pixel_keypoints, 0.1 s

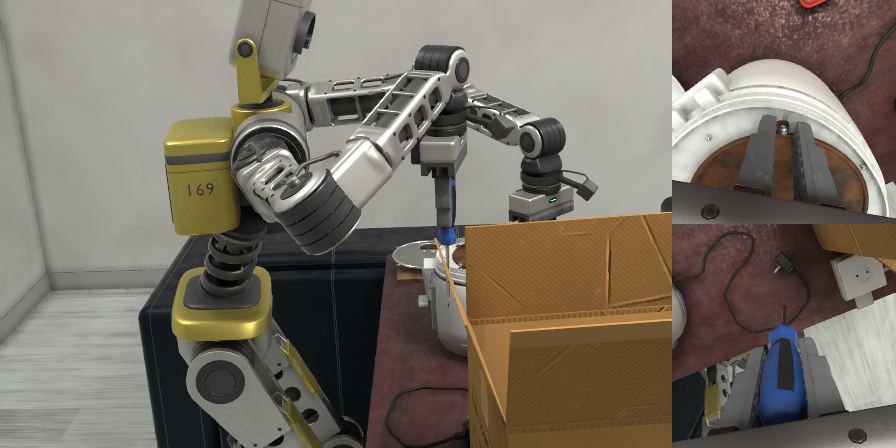R 157 -14 1376, 7 94 33, -27 34 -90, 24. L 352 55 1663, 7 94 33, -80 25 -55, 14. Base. Camera 817, -7 -94 -33

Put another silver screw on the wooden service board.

R606362500610481492607488508 L703447500
